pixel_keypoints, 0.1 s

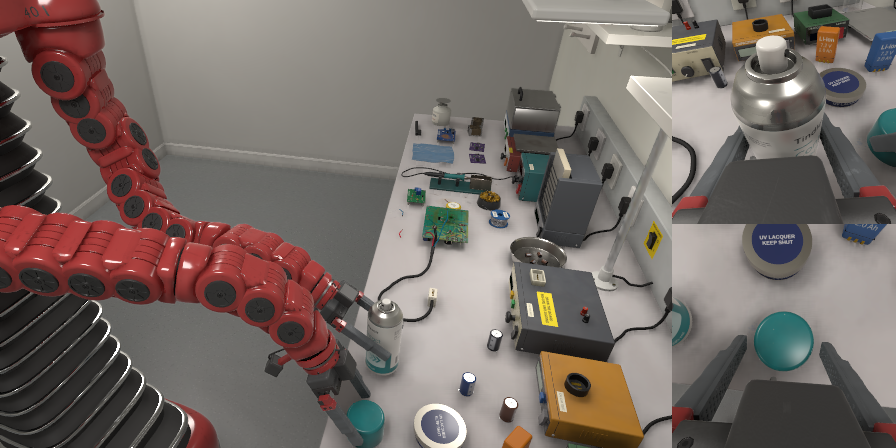R 40 320 788, 45 79 41, -19 54 -82, 80. L 102 218 885, 82 57 -5, -41 51 -76, 66. Camera 1601, 0 -83 -55

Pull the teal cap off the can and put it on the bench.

R476684472516720479505800471 L500618505545694512557655500
